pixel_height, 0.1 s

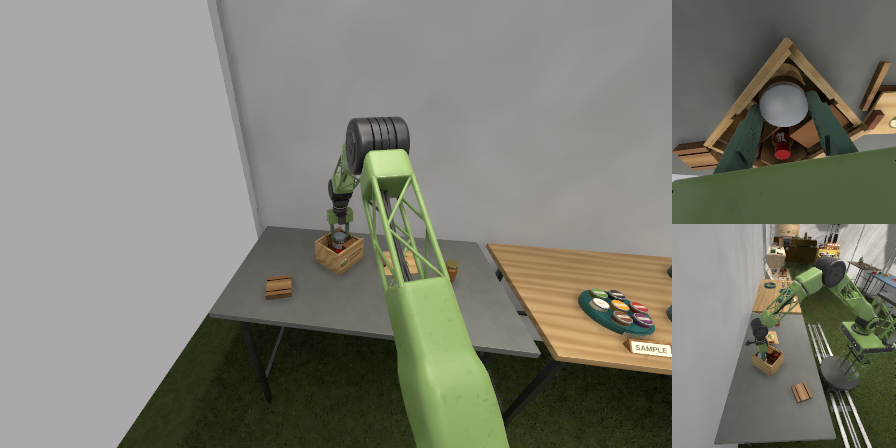R 18 670 931, 0 100 -1, 97 0 24, 57. Base. Camera 775, 0 54 84, 100 0 0

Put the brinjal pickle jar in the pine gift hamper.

R339237096500500500492 B500500500
